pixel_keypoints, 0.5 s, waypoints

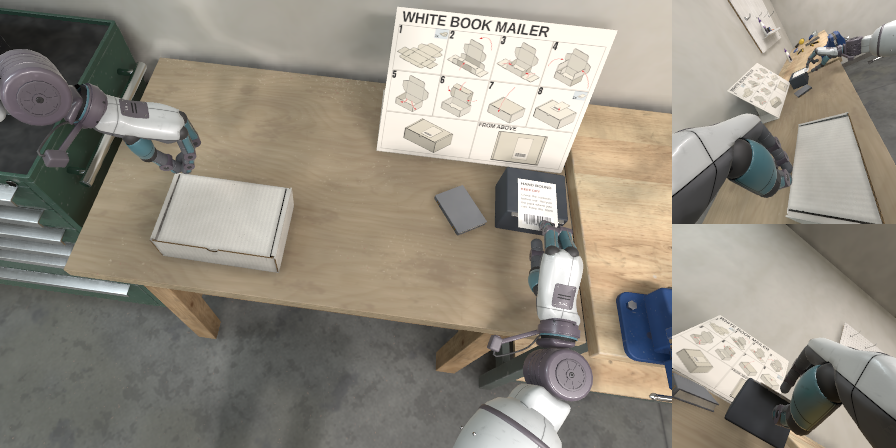R 395 26 848, 16 -58 80, 10 -80 -59, 10, tips 21 37 153, 23 80 155, 9 54 93. L -286 -109 803, 4 44 90, -94 33 -11, 0, tips 21 -52 153, 30 -68 154, 6 -64 154. Base. Camera 1698, 2 -46 -89

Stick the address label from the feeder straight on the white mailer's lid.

R717569509699519510706497506t500501500i500500500m500500500 L315345498t500497499i500502499m500500500 B500500500
